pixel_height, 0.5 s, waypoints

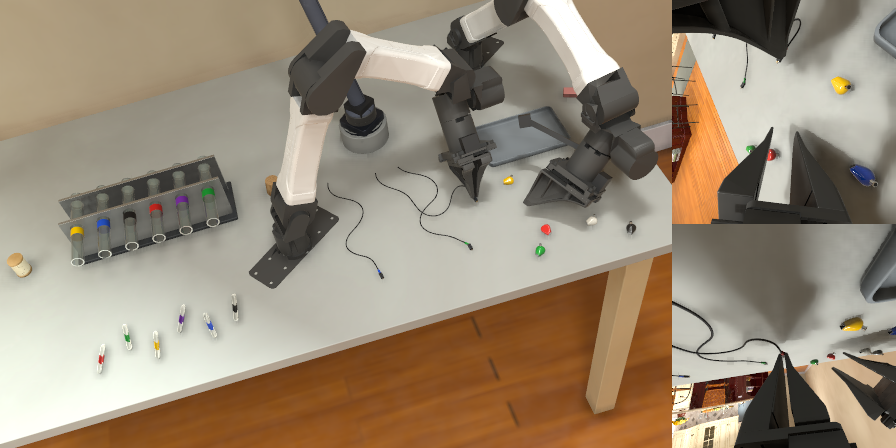R 74 1098 941, 21 75 -63, 95 -1 31, 5. L 177 1092 905, -55 77 -30, 49 60 63, 28. Camera 1126, -13 77 63, 99 17 0

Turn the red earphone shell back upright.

R465194036500434501495 L537200043468515470501
